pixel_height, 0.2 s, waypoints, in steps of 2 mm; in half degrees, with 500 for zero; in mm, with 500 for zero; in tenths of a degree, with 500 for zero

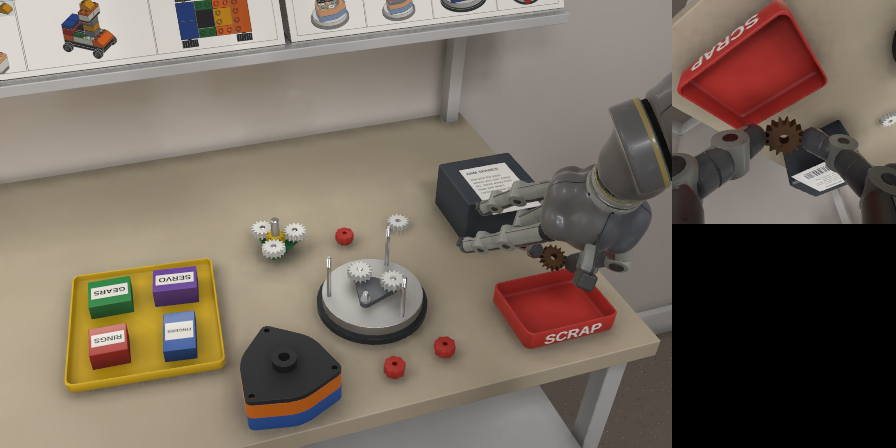R 276 608 724, -7 88 47, -93 -22 28, 28, tips 0 -27 175, 30 108 171, 0 24 178, -30 100 174. Base. Camera 1514, 0 61 79, 100 0 0

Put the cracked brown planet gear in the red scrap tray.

R552261446500501500485t500505498i500503498m500491497r500500500 B500500500
